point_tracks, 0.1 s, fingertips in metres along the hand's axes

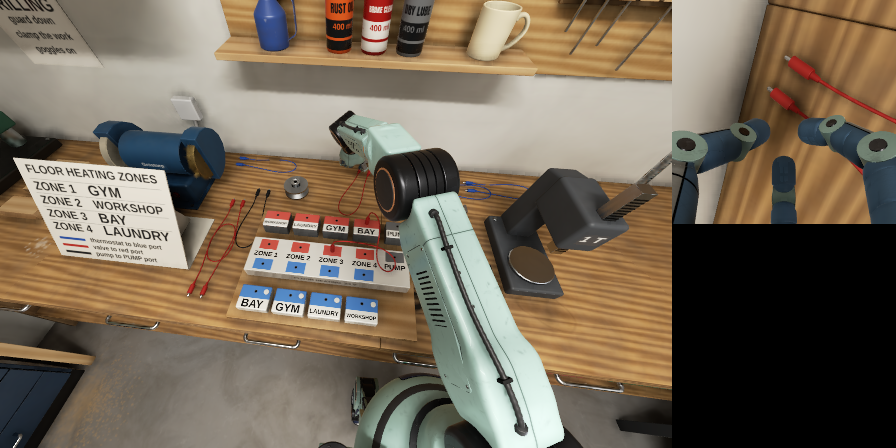R 78 -227 890, 20 11 97, -32 95 -4, 24, tips 0 -20 146, 18 10 146, -18 10 146. Base. Camera 675, 0 -58 -82
0: (351.7, 149.0, 0.774)
1: (357.7, 156.7, 0.891)
2: (354.0, 167.8, 0.889)
3 thumb: (0.000, -0.020, 0.146)
4 index: (0.018, 0.010, 0.146)
5 middle: (-0.018, 0.010, 0.146)
base: (0.000, 0.000, 0.000)

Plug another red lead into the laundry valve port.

0: (351.8, 150.7, 0.779)
1: (357.5, 157.6, 0.897)
2: (353.9, 168.7, 0.896)
4 index: (0.017, 0.010, 0.146)
